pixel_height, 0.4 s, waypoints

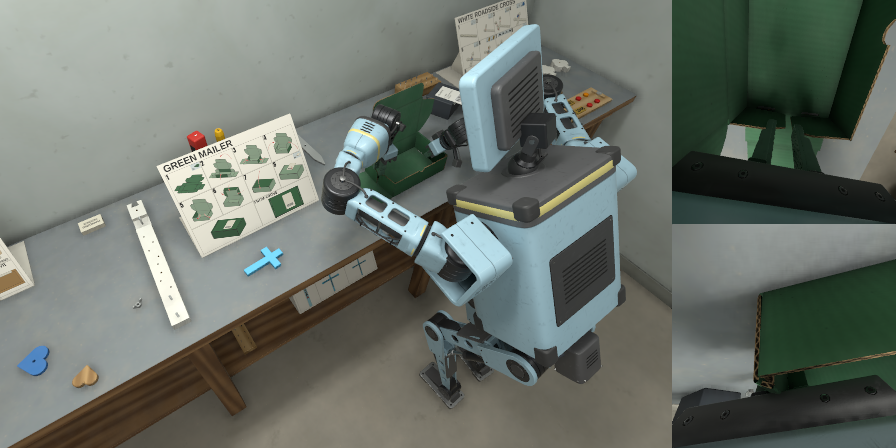R 343 1029 1152, -29 85 44, -82 1 -57, 10. L 145 980 1023, -1 100 3, 49 3 -87, 23. Base. Camera 1053, 0 78 62, 100 0 0

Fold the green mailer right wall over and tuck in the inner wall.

R427153020503499502499 L377172052497500498503 B500500500
